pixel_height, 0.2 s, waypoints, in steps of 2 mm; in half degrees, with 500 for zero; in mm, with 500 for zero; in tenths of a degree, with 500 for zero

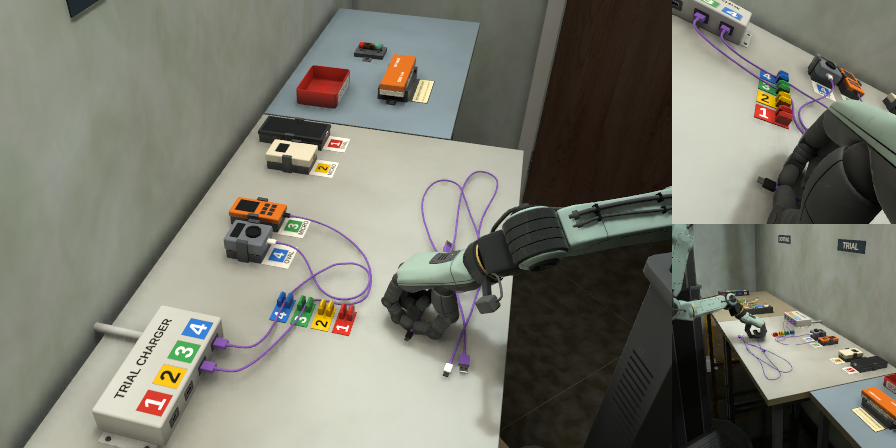R 123 771 709, -12 99 -6, -83 -7 55, 0, tips 22 46 129, 25 64 131, 8 52 89, -13 49 80. Base. Camera 1620, 0 62 78, 100 -1 0

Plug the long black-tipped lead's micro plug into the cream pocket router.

R411328424t501506496i502492496m500500496r500500497 B500500500
